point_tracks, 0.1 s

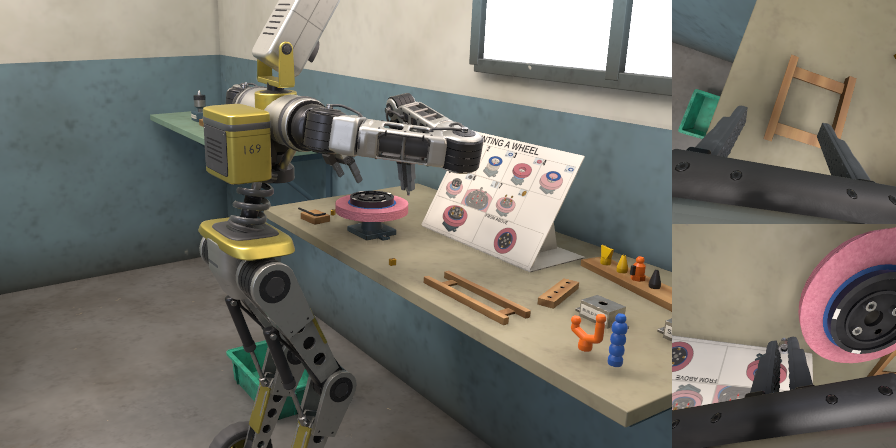R 186 -100 1837, 12 91 41, -81 -15 57, 11. L 41 -151 2215, 40 73 55, 60 25 -76, 82. Base. Camera 619, 0 -95 -30
0: (403.1, 140.2, 1.788)
1: (411.9, 185.1, 1.828)
2: (401.7, 183.6, 1.846)
10: (332.8, 144.1, 2.149)
11: (358.5, 177.8, 2.176)
12: (338.3, 171.5, 2.254)
base: (0.000, 0.000, 0.000)

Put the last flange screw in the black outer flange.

0: (390.2, 135.9, 1.837)
1: (395.4, 179.9, 1.880)
2: (387.9, 179.7, 1.885)
10: (332.9, 143.9, 2.149)
11: (358.5, 177.6, 2.176)
12: (338.4, 171.3, 2.254)
